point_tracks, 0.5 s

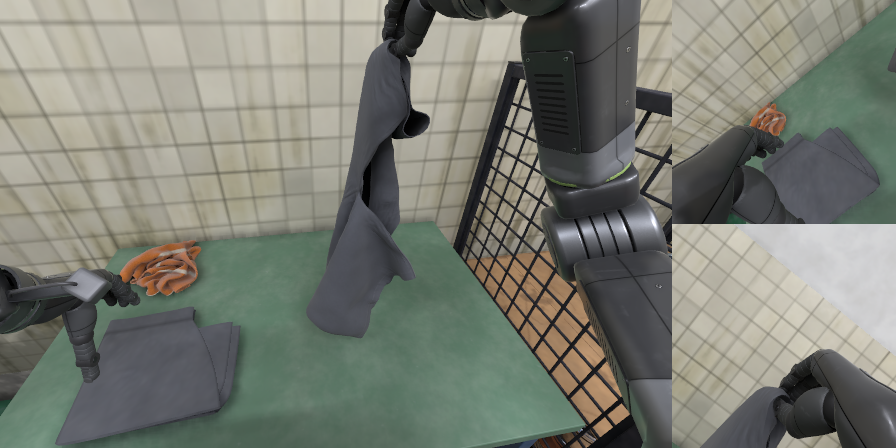R 80 -233 398, -18 28 94, -22 -95 24, 0, tips 20 45 121, 20 61 125, 4 50 127, -12 50 122, -27 88 110. L -315 152 414, 0 82 57, 15 57 -81, 96, tips 15 12 123, 21 -106 124, 4 -106 125, -13 -107 122, -28 -104 102. Base. Head -9 34. Camera 1455, 0 -82 -57
0: (440.0, -52.2, 0.284)
1: (396.2, 56.8, 0.395)
2: (392.2, 45.0, 0.400)
3: (0.020, 0.045, 0.121)
4: (0.020, 0.061, 0.125)
5: (0.004, 0.050, 0.127)
6: (-0.012, 0.050, 0.122)
7: (-0.027, 0.088, 0.110)
10: (67.1, 268.2, 0.345)
11: (89.7, 370.4, 0.367)
12: (128.8, 298.5, 0.461)
13: (0.015, 0.012, 0.123)
14: (0.021, -0.106, 0.124)
15: (0.004, -0.106, 0.125)
16: (-0.013, -0.107, 0.122)
17: (-0.028, -0.104, 0.102)
base: (0.000, 0.000, 0.000)
head: (-0.149, 0.600)

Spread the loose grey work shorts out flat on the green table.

0: (457.3, -52.9, 0.283)
1: (397.3, 57.0, 0.388)
2: (391.1, 44.9, 0.391)
3: (0.020, 0.073, 0.105)
4: (0.020, 0.044, 0.118)
5: (0.005, 0.036, 0.119)
7: (-0.028, 0.088, 0.110)
10: (67.1, 268.3, 0.345)
11: (89.9, 370.5, 0.367)
12: (128.9, 298.5, 0.460)
